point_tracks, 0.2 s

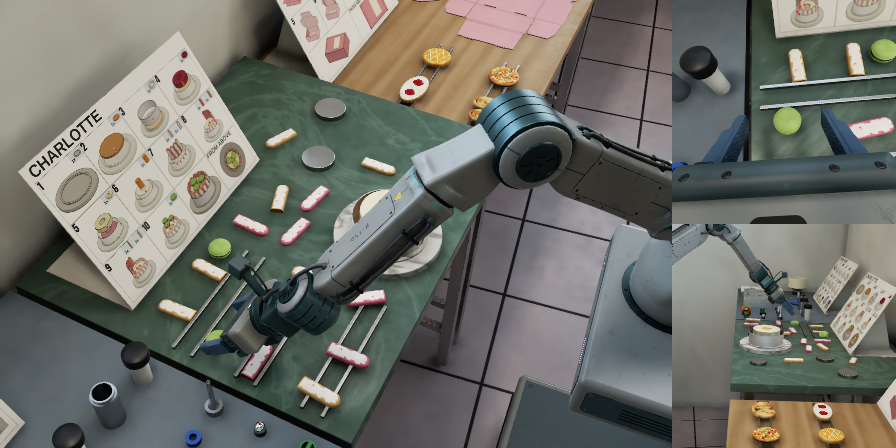R -175 161 1201, -62 24 74, 46 -65 60, 80. Base. Camera 1065, -1 -67 -74
0: (266.1, 313.7, 1.111)
1: (205.6, 349.5, 1.171)
2: (240.7, 302.5, 1.231)
base: (0.000, 0.000, 0.000)

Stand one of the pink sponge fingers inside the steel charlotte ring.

0: (266.2, 313.6, 1.111)
1: (205.7, 349.4, 1.171)
2: (240.8, 302.4, 1.230)
base: (-0.041, 0.000, 0.000)
